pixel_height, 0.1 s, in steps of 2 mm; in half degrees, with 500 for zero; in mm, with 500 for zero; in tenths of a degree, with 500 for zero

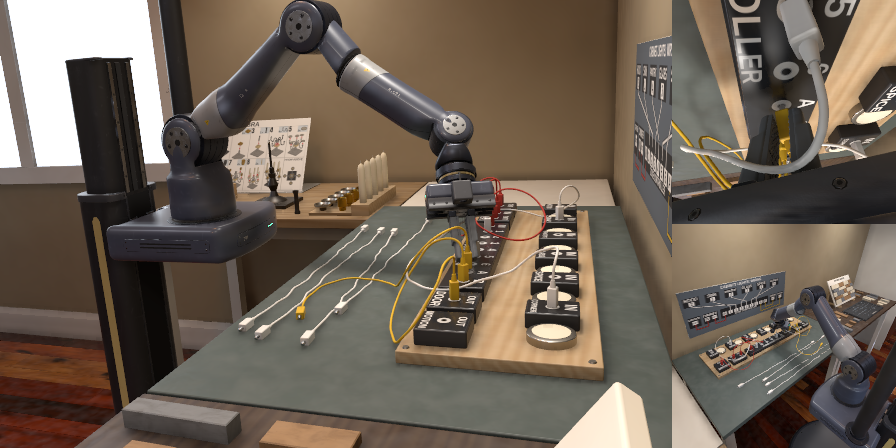R 193 296 1002, -2 81 -59, 100 1 -2, 12. Base. Camera 1187, -2 22 97, 100 7 0

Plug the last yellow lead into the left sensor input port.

R465257441501500500488 B500500500
